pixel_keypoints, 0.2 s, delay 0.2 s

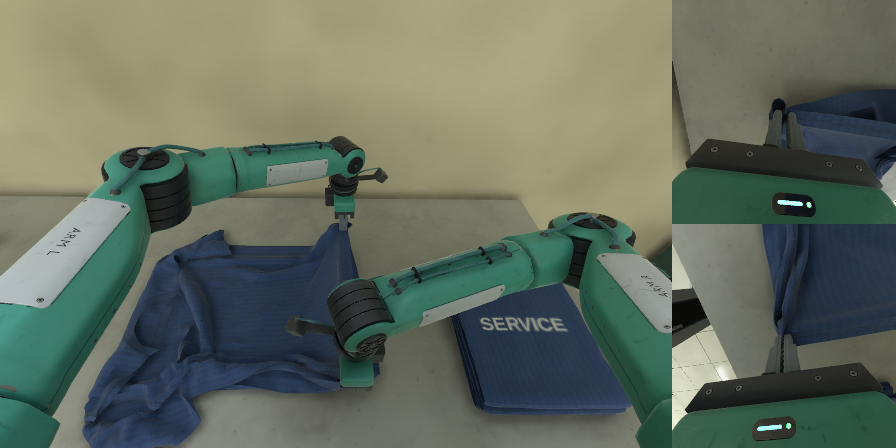R 29 262 540, -1 69 72, -1 -72 69, 2. L 19 -1 798, 1 70 72, 3 72 -70, 8. Base. Head 0 46. Camera 1488, 0 -69 -72

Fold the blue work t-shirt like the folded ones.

R499664424499719434499704430 L498423461498487463498472470 B500500500
